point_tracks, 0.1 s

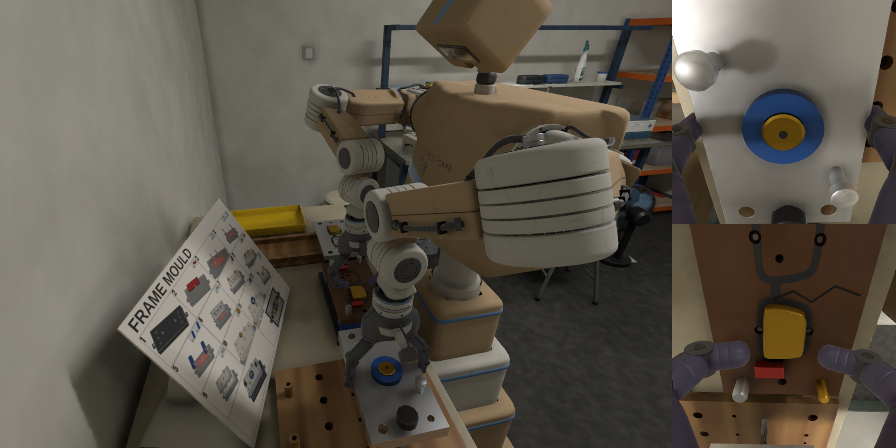R 52 146 839, 2 92 39, 98 -10 18, 45, tips 0 -31 130, 0 30 131. L 85 254 612, 0 88 47, -98 10 -18, 113, tips 0 65 147, 0 -65 147. Base. Camera 605, 0 -88 -47
0: (357.5, 239.4, 0.792)
1: (343.8, 287.4, 0.833)
2: (370.6, 283.8, 0.845)
3: (0.000, -0.031, 0.130)
4: (0.000, 0.030, 0.131)
10: (389.8, 318.7, 0.555)
11: (347.3, 379.1, 0.600)
12: (421.3, 365.2, 0.624)
13: (0.000, 0.065, 0.147)
14: (0.000, -0.065, 0.147)
base: (0.000, 0.000, 0.000)

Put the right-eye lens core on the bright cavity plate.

0: (357.7, 244.5, 0.798)
1: (344.1, 291.9, 0.839)
2: (370.7, 288.3, 0.851)
3: (0.000, -0.032, 0.130)
4: (0.000, 0.031, 0.130)
10: (389.9, 317.0, 0.554)
11: (351.6, 376.9, 0.599)
12: (417.5, 364.6, 0.621)
13: (0.000, 0.014, 0.144)
14: (0.000, 0.010, 0.131)
